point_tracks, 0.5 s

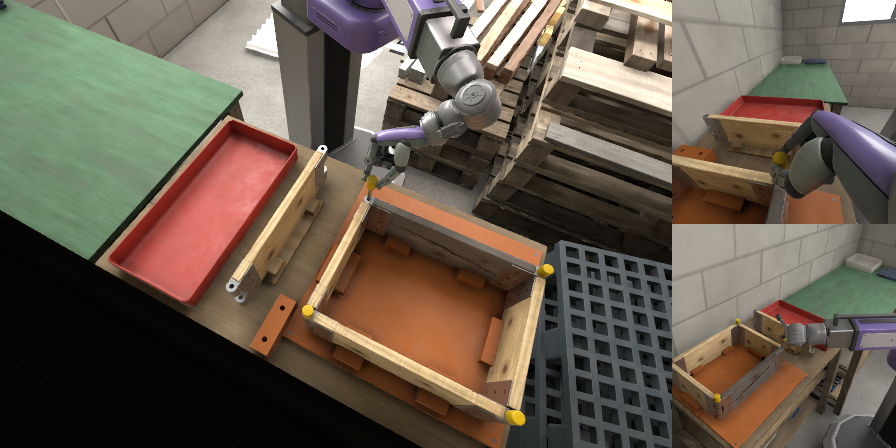R 76 -91 684, -37 83 42, -84 -48 23, 1, tips 15 32 121, 16 63 122, 7 33 79, -8 29 72, -17 30 63. Base. Camera 745, 3 -47 -88
0: (398.6, 121.7, 0.634)
1: (376.8, 180.6, 0.682)
2: (367.9, 175.9, 0.686)
3: (0.015, 0.032, 0.121)
4: (0.016, 0.063, 0.122)
5: (0.007, 0.033, 0.079)
6: (-0.008, 0.029, 0.072)
7: (-0.017, 0.030, 0.063)
base: (0.000, 0.000, 0.000)

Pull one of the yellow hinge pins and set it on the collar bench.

0: (403.5, 85.3, 0.540)
1: (377.9, 156.6, 0.587)
2: (367.9, 151.6, 0.591)
3: (0.016, 0.041, 0.119)
4: (0.016, 0.055, 0.120)
5: (0.007, 0.031, 0.073)
6: (-0.008, 0.028, 0.066)
7: (-0.016, 0.031, 0.058)
